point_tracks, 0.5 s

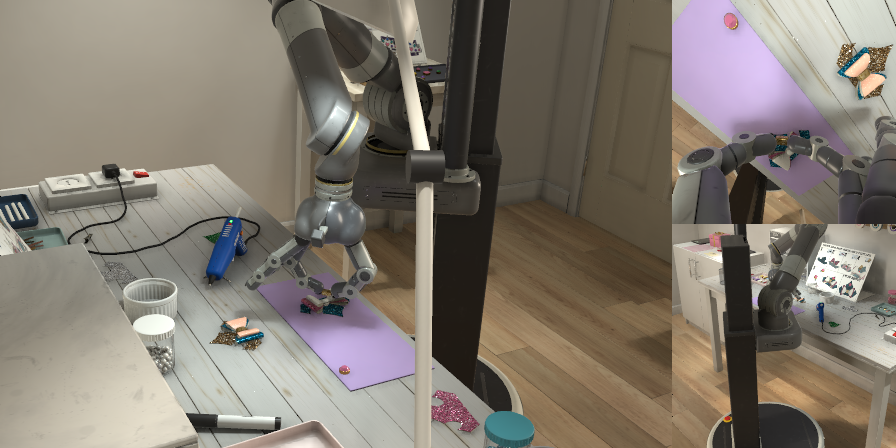R -17 114 1434, -7 92 40, -96 -17 22, 13, tips 0 -22 158, 30 118 162, 0 14 160, -30 115 165. Base. Camera 1478, 4 -92 -39
0: (329.6, 225.4, 1.387)
1: (333.9, 293.1, 1.431)
2: (315.2, 289.4, 1.438)
3: (0.000, -0.022, 0.158)
4: (0.030, 0.118, 0.162)
5: (0.000, 0.014, 0.160)
6: (-0.030, 0.115, 0.165)
base: (0.000, 0.000, 0.000)

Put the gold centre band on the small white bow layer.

0: (328.2, 210.9, 1.430)
1: (329.7, 278.1, 1.470)
2: (318.8, 271.1, 1.490)
3: (0.000, -0.020, 0.158)
5: (0.000, 0.013, 0.160)
6: (-0.030, 0.122, 0.159)
